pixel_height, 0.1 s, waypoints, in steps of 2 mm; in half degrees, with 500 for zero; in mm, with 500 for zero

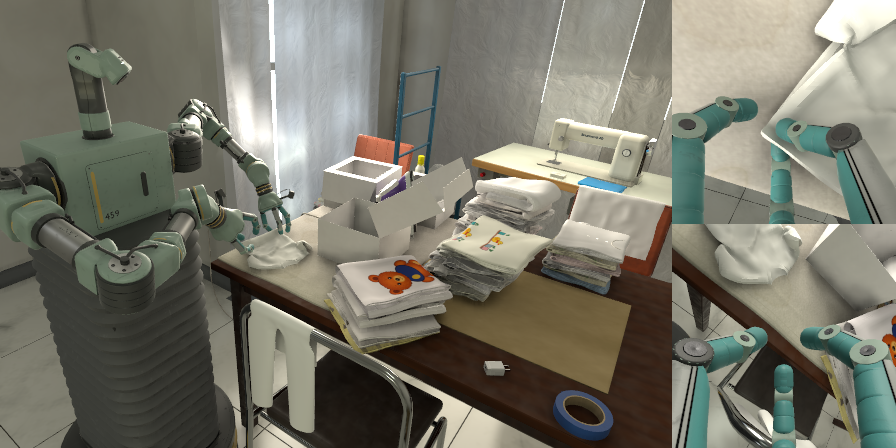R -221 592 1130, 37 68 63, 90 -11 -42, 34, tips 0 -25 146, 21 12 147, -22 12 146. L -179 769 1524, 37 88 -29, 31 -41 -85, 17, tips 0 1 142, 29 -17 147, -11 -10 146. Camera 1554, 1 43 90, 100 -3 0

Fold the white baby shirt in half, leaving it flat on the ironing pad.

R248237482499501500501t500500500i500500500m501500500 L280231392499500501486t500496498i500499500m508508495
